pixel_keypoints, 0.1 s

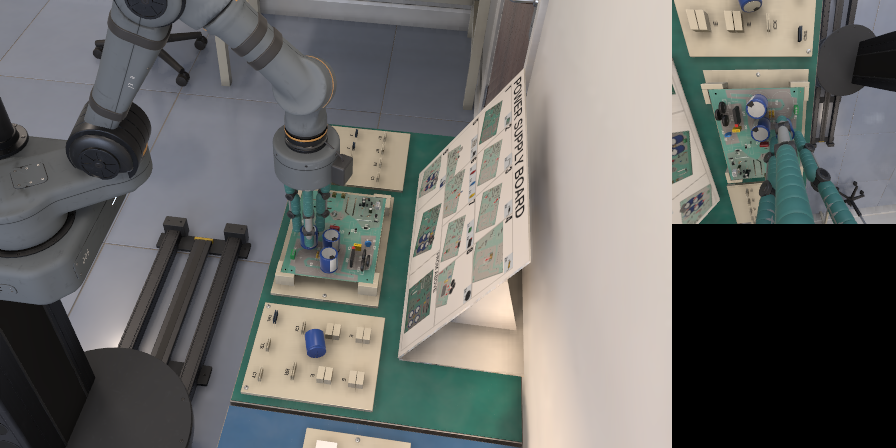R -46 8 1231, -1 68 74, -84 39 -37, 29. Base. Camera 1775, 0 -68 -73

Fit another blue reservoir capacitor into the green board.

R471430501483499500461515502
